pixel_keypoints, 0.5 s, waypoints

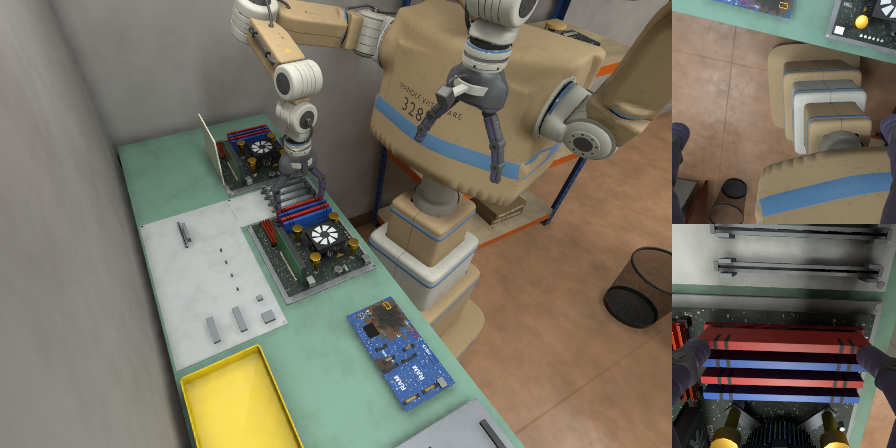R -91 -65 985, -3 71 70, 88 -31 35, 101, tips 0 -59 146, 0 59 147. L 198 -116 641, -3 71 71, -68 -53 50, 126, tips 0 75 146, 0 -74 147. Base. Camera 719, 3 -70 -71

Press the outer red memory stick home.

R462410512440479510486457512t500500500i500500500 L639289500 B500500500
